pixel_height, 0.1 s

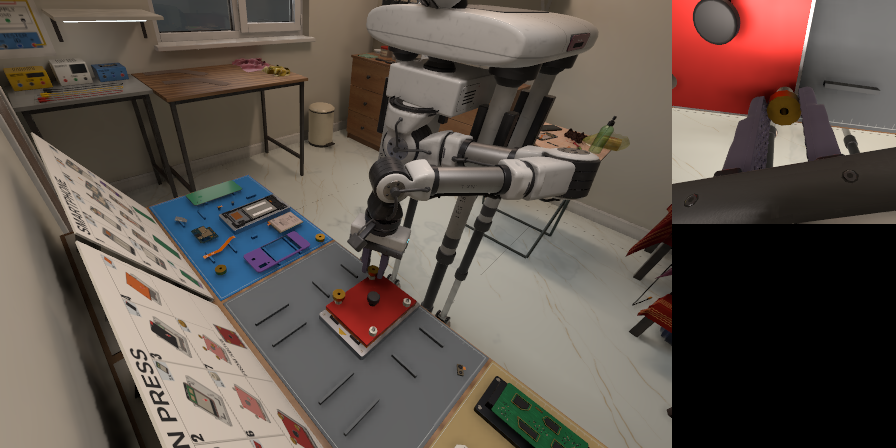R 114 495 486, 1 100 0, -90 1 44, 25. Base. Camera 556, 4 61 79, 100 -7 0

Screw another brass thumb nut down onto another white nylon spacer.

R373268062501557501494 B500500500
